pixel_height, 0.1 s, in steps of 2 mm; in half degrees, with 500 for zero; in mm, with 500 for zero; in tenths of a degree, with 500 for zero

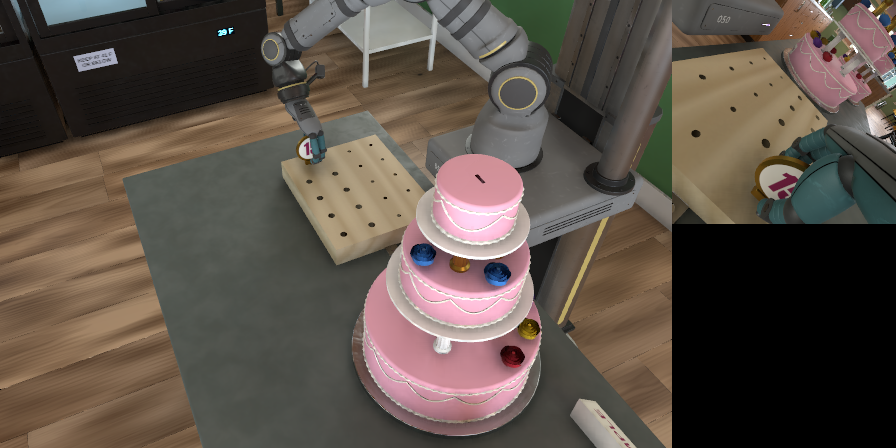R -59 743 957, 0 100 0, 41 0 -91, 23, tips 13 21 105, 20 57 105, 5 57 105. Base. Camera 1571, -1 70 71, 100 2 0

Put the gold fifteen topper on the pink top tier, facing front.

R312152414500500500492t500505500i500496500m500495500 B500500500
